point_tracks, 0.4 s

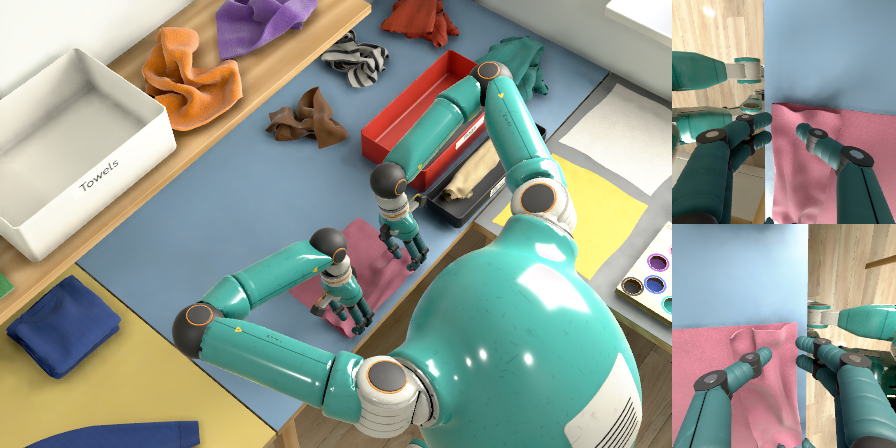R 149 72 1866, 20 67 72, 73 39 -57, 26, tips 0 -22 145, 12 21 147, -12 21 147. L 30 197 1786, 19 66 73, -74 -39 55, 26, tips 0 22 146, 12 -21 147, -12 -21 146. Base. Camera 1614, -4 -57 -82
0: (396.0, 219.0, 1.780)
1: (396.3, 252.2, 1.879)
2: (412.7, 260.9, 1.854)
3: (0.000, -0.022, 0.145)
4: (0.012, 0.021, 0.147)
5: (-0.012, 0.021, 0.147)
10: (338.7, 283.2, 1.699)
11: (341.4, 313.8, 1.799)
12: (358.0, 324.0, 1.774)
13: (0.000, 0.022, 0.146)
14: (0.012, -0.021, 0.147)
15: (-0.012, -0.021, 0.146)
base: (0.000, 0.000, 0.000)

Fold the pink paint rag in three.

0: (390.4, 215.9, 1.787)
1: (394.8, 251.6, 1.881)
2: (411.0, 259.2, 1.852)
3: (0.000, -0.023, 0.145)
10: (332.4, 278.9, 1.707)
11: (339.1, 312.4, 1.803)
12: (355.4, 321.4, 1.775)
14: (0.012, -0.021, 0.146)
